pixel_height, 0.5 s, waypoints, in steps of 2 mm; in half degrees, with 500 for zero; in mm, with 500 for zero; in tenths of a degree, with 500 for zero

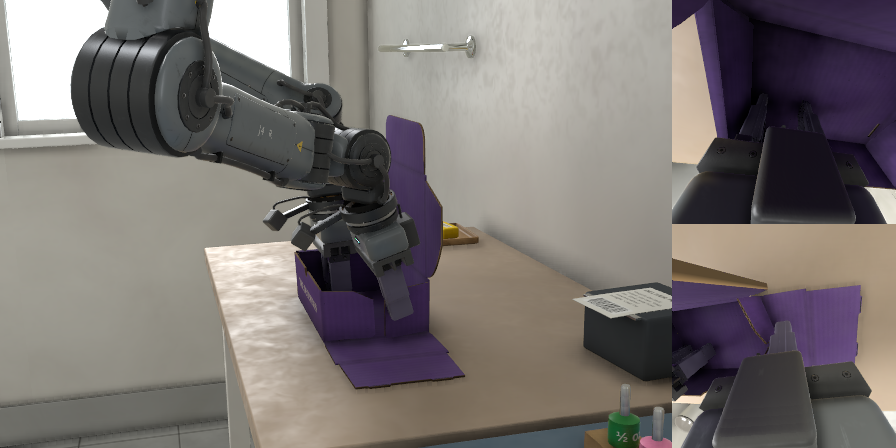R 71 325 992, 26 95 18, 24 12 -96, 0. L -7 366 1183, 7 100 1, 21 -1 -98, 45. Base. Camera 1182, -1 21 98, 100 3 0

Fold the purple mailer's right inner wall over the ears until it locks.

R390294425515496503501 L338301402500500499501 B500500500
